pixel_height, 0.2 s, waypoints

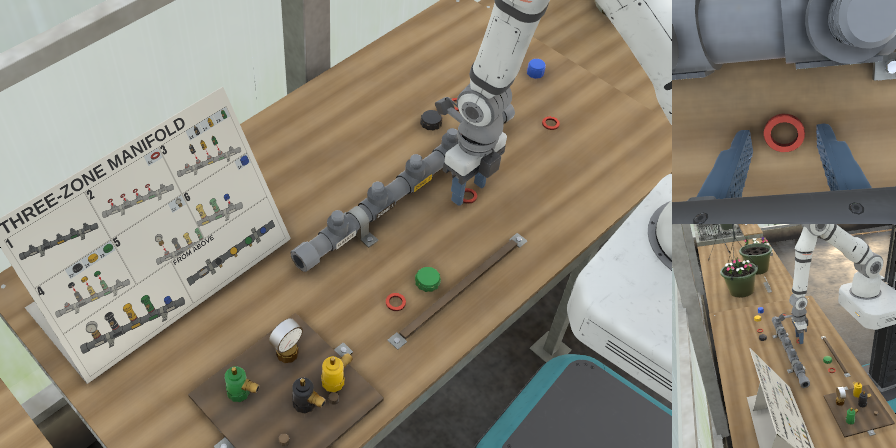R 240 1205 1019, 1 100 0, 74 0 68, 50. Base. Camera 1228, 0 79 61, 100 0 0

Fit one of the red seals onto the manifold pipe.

R468190016 B500500500
